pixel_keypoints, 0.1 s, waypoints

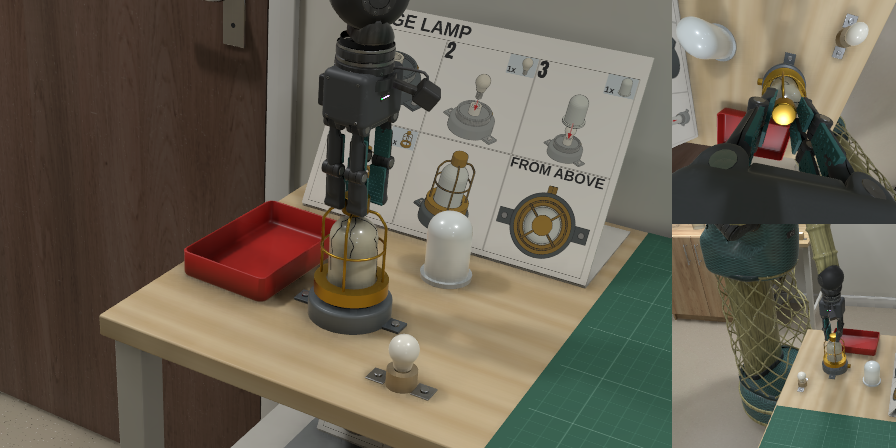R 23 -38 1258, -5 90 44, -57 34 -75, 29. Camera 678, 5 -90 -44

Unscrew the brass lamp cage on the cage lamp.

R525296499537436501501458498
